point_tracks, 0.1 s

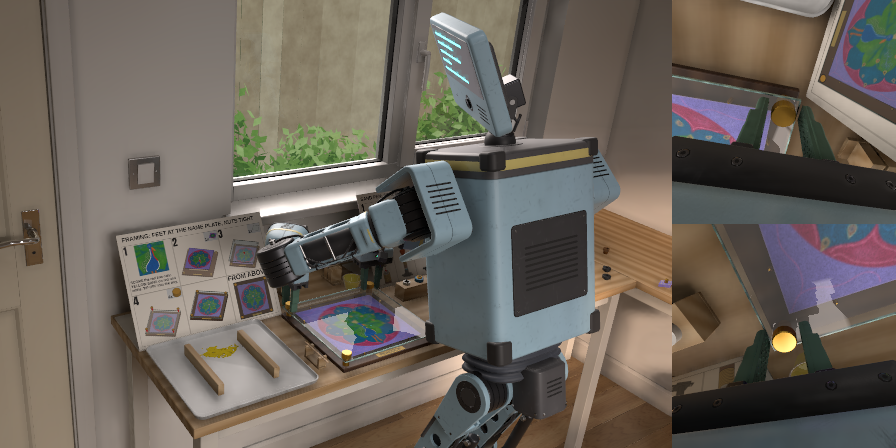R 104 183 2202, -8 92 38, -89 11 -45, 34. L -131 227 2052, -8 92 38, -54 -36 76, 35. Base. Camera 1051, 8 -92 -38
0: (373.1, 247.4, 2.156)
1: (377.0, 282.0, 2.214)
2: (361.5, 284.6, 2.190)
10: (291.0, 264.8, 2.006)
11: (284.0, 298.9, 2.072)
12: (293.4, 307.4, 2.031)
base: (0.000, 0.000, 0.000)

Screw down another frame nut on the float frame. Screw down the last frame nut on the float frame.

0: (373.1, 247.7, 2.158)
1: (374.0, 280.4, 2.225)
2: (364.3, 286.5, 2.184)
10: (290.8, 265.2, 2.006)
11: (280.5, 300.6, 2.063)
12: (296.8, 306.2, 2.040)
